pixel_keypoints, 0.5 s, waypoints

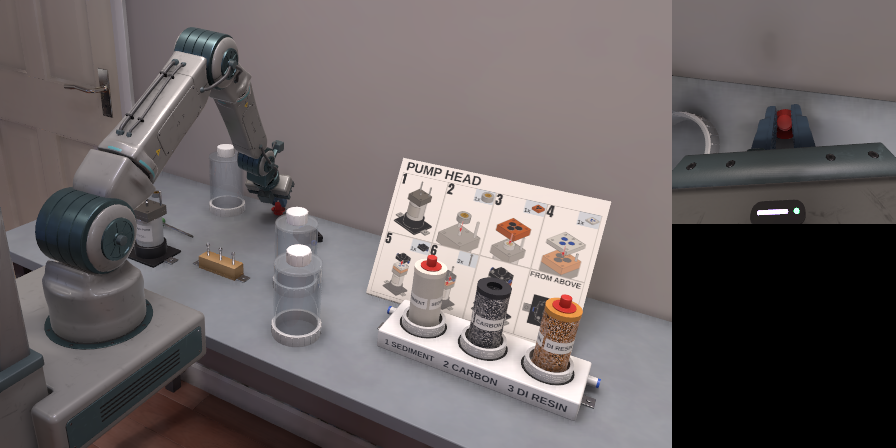R -152 -60 1605, 16 41 90, 95 17 -24, 16. Base. Camera 1497, 6 -90 -44

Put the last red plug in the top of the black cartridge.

R443403444453438446460440447
